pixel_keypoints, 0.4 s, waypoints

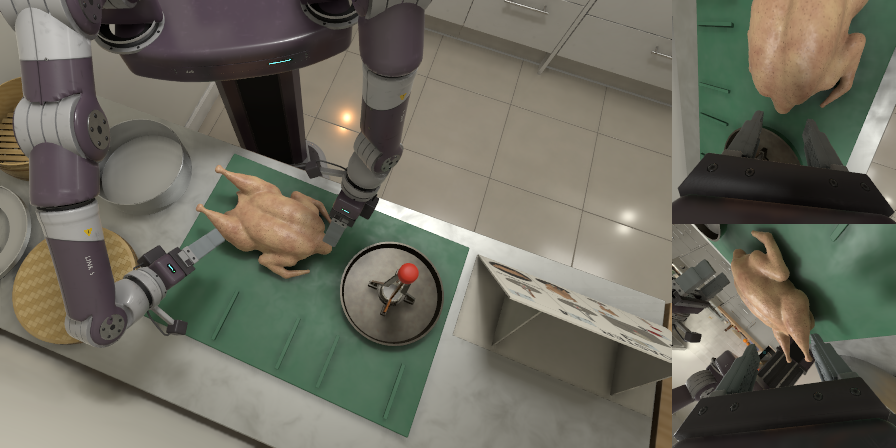R -248 42 767, 46 -45 76, -67 39 63, 72. L 1 8 830, -30 59 75, 35 -66 67, 57. Base. Camera 891, 2 -33 -94

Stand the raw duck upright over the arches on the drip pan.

R332583549380506547362539541 L520448500506487500493524500 B500500500
